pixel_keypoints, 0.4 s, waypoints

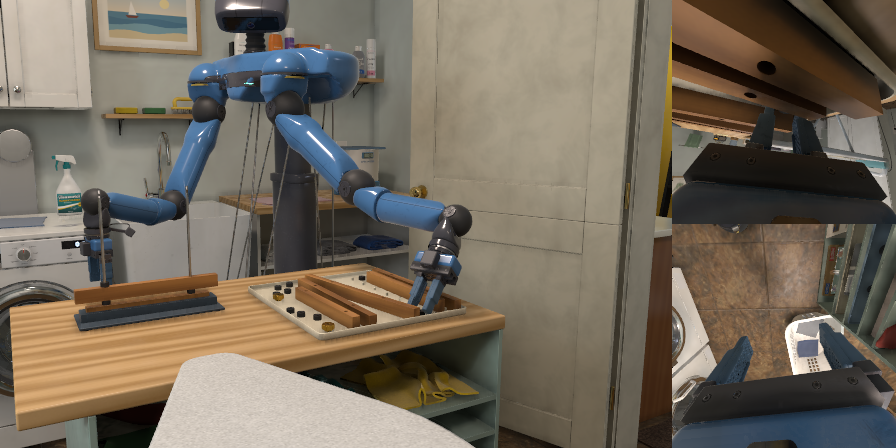R -662 159 1719, 0 99 16, 62 12 -78, 94. L 180 176 1303, -42 82 -40, 78 10 -62, 28. Base. Camera 1245, 0 -99 -16

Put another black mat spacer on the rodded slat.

R263520500 L602550499586622506579619493 B500500500
